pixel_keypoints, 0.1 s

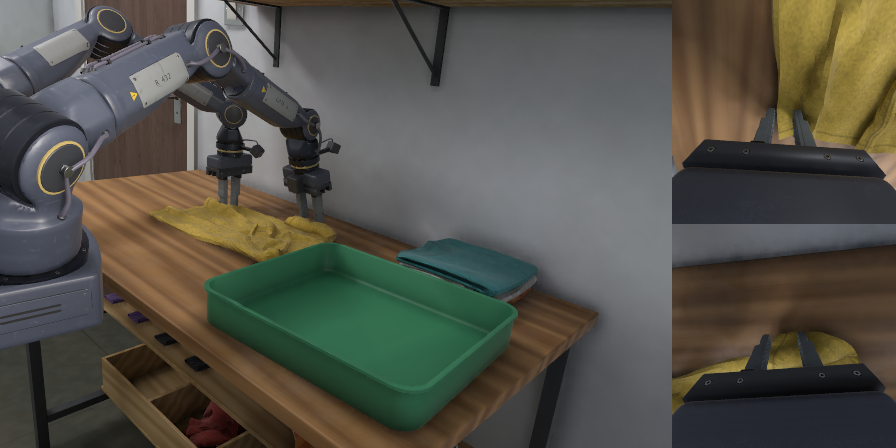R -58 -18 1240, 9 88 46, 72 27 -64, 39. L -271 -55 1342, -9 95 30, -61 19 -77, 25. Base. Camera 392, 8 -95 -30

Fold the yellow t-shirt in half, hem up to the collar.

R469420502466485502483496502 L393397498384469495399465500 B500500500
